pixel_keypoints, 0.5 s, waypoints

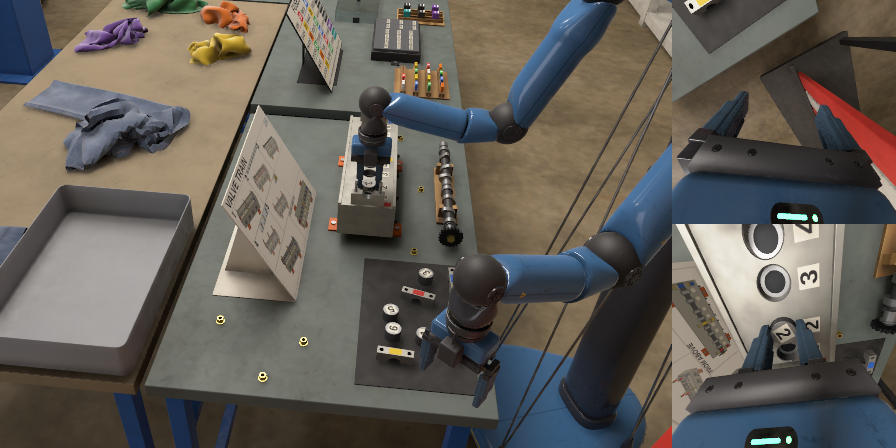R 83 -105 1608, -3 77 63, 100 8 -5, 34. L 192 253 1048, -5 78 62, 74 45 -50, 94. Base. Camera 1057, 4 -78 -63

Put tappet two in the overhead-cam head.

R535375500519435500544438500
